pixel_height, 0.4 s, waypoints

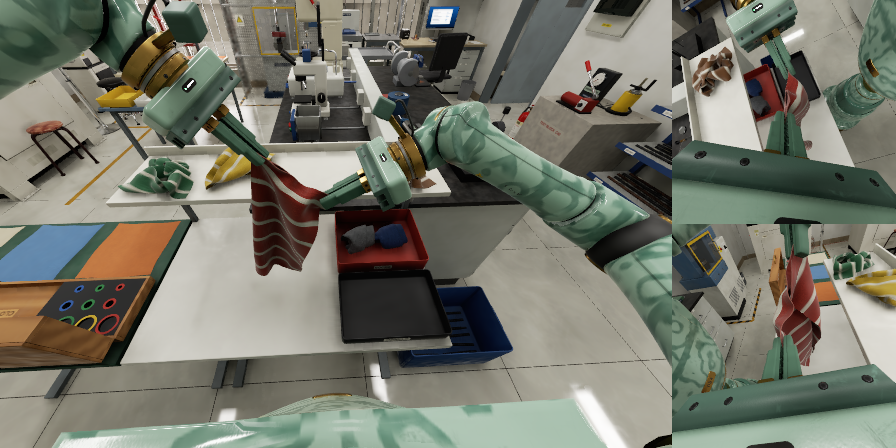R -13 250 281, -87 47 -13, -17 -4 98, 2. L -118 180 302, 60 80 3, -43 36 -83, 3. Base. Head -3 48. Camera 688, 0 74 67, 100 0 0

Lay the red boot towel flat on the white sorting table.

R361189453518520456498 L266177475490453505499 B500500500 E499500
